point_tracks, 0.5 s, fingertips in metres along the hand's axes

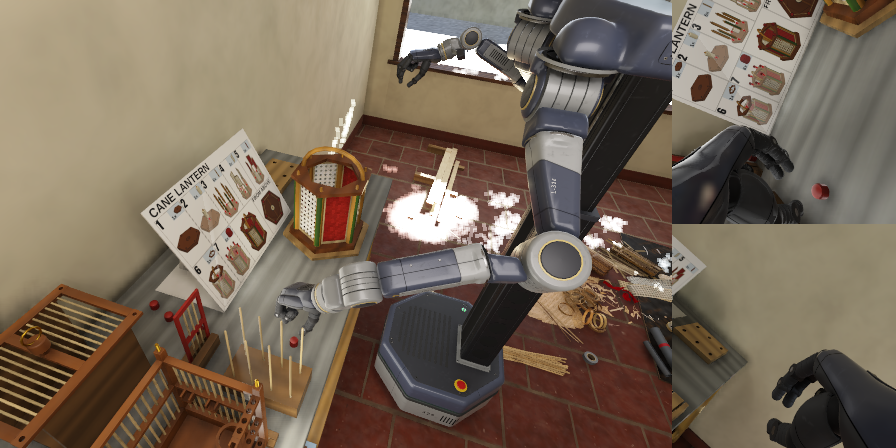R 246 -504 1232, -44 65 62, -89 -39 -22, 19, tips 15 30 124, 24 64 126, 7 64 125, -10 40 66, -22 39 59. L -87 215 753, -28 84 47, 71 51 -49, 30, tips 15 -24 125, 24 -69 125, 7 -69 125, -10 -41 66, -21 -39 59. Base. Camera 735, 9 -75 -65
0: (425.1, 47.3, 1.158)
1: (409.4, 82.7, 1.236)
2: (400.1, 77.4, 1.228)
3 thumb: (0.015, 0.030, 0.124)
4 index: (0.024, 0.064, 0.126)
5 middle: (0.007, 0.064, 0.125)
6 ring: (-0.010, 0.040, 0.066)
7 little: (-0.022, 0.039, 0.059)
10: (308.2, 280.3, 0.697)
11: (302.4, 330.2, 0.741)
12: (287.3, 315.1, 0.766)
13 thumb: (0.015, -0.024, 0.125)
14 index: (0.024, -0.069, 0.125)
15 middle: (0.007, -0.069, 0.125)
16 ring: (-0.010, -0.041, 0.066)
17 little: (-0.021, -0.039, 0.059)
base: (0.000, 0.000, 0.000)

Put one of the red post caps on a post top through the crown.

0: (425.2, 47.3, 1.158)
1: (409.5, 82.7, 1.236)
2: (400.1, 77.4, 1.228)
4 index: (0.024, 0.064, 0.125)
6 ring: (-0.010, 0.040, 0.065)
7 little: (-0.021, 0.039, 0.059)
10: (308.0, 293.3, 0.724)
11: (300.9, 339.2, 0.770)
12: (289.3, 327.3, 0.790)
13 thumb: (0.015, -0.030, 0.125)
14 index: (0.024, -0.066, 0.126)
15 middle: (0.007, -0.064, 0.125)
16 ring: (-0.010, -0.040, 0.066)
